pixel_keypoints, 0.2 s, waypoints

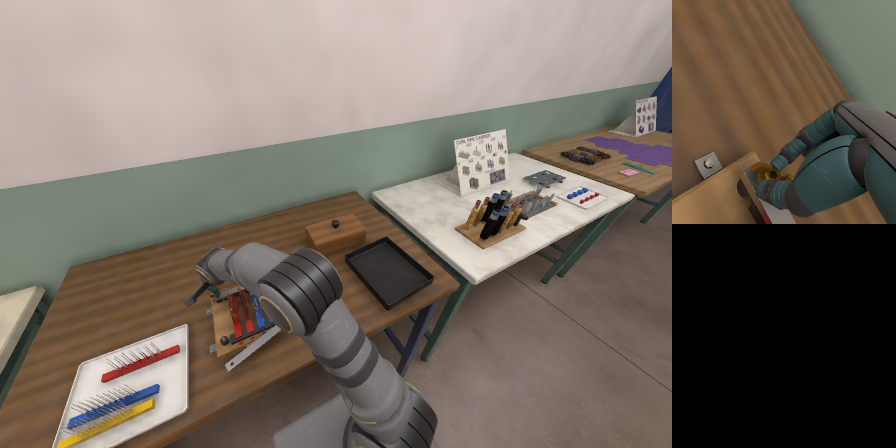R -353 200 695, 0 79 62, -73 -42 54, 3, tips 13 28 104, 14 51 105, 6 37 54. Base. Head -26 38. Camera 651, 0 -78 -62

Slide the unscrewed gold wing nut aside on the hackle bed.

R364557490380600495378597488t501509497i501491497m500500500 B500500500
